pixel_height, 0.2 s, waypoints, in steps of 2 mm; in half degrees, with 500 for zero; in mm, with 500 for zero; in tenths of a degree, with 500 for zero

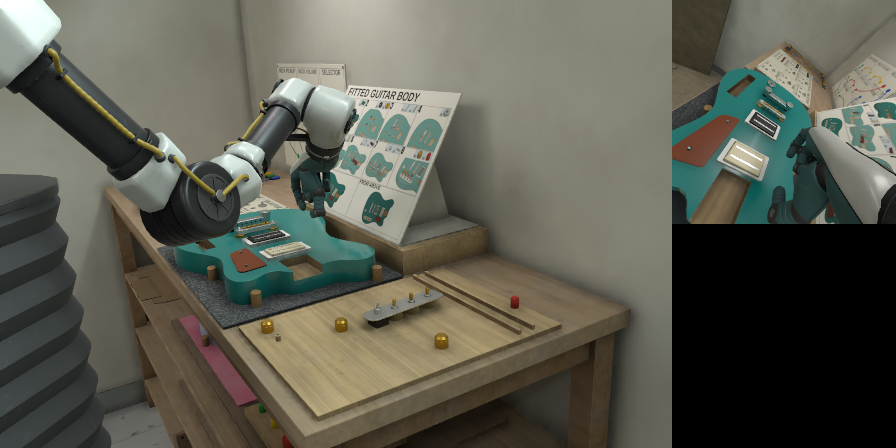R -72 314 1072, 0 100 1, -40 -1 92, 27, tips 16 18 108, 16 76 108, 6 44 74, -10 40 66, -21 39 59. Base. Camera 1272, -2 30 95, 100 7 0

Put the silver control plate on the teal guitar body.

R326222478499496500498t501502499i500499499m500500501r499500500l500500500 B500500500
